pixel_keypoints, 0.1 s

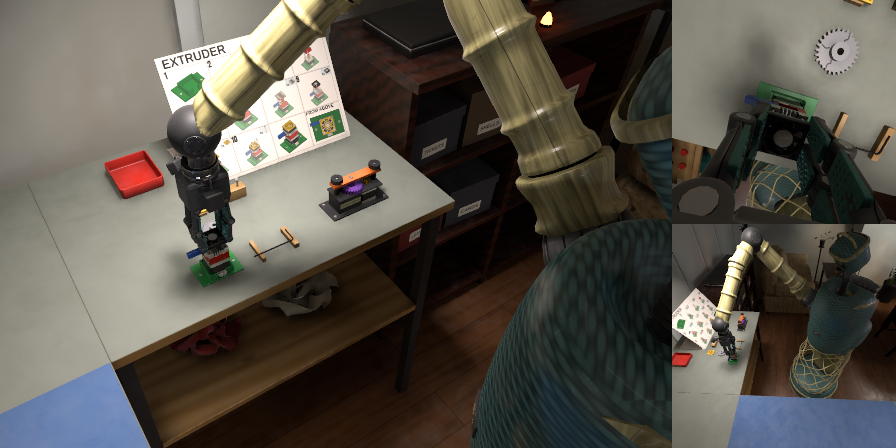R -236 17 1135, -2 73 69, 82 -38 43, 39. Base. Camera 895, 2 -73 -68

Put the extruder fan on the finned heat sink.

R368445506364525508387509504 B500500500
